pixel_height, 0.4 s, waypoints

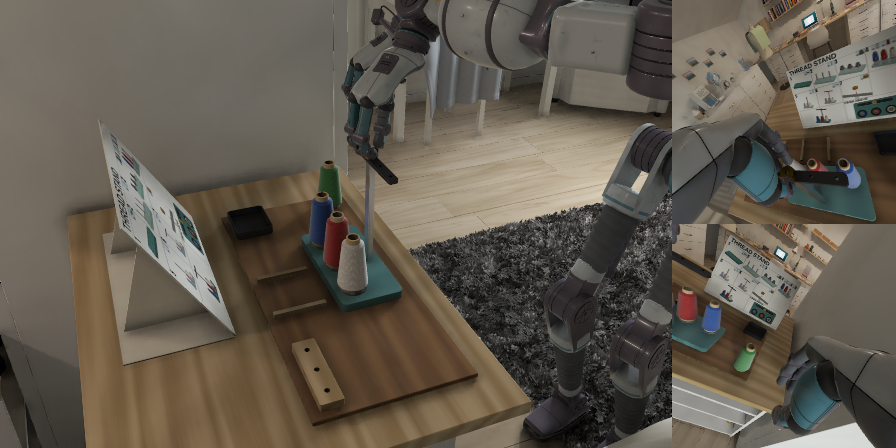R 81 606 1445, 0 100 0, -98 -1 -22, 31, tips 22 32 153, 33 84 155, 9 84 154. L 63 530 1086, -1 100 1, 61 0 79, 19, tips 22 -38 153, 34 -78 155, 9 -78 155. Camera 807, 0 54 84, 100 0 0

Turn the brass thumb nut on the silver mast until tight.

R372102202500500500501t500500500i500500500m500500500 L371145272499500499482t501493498i499504499m500504499
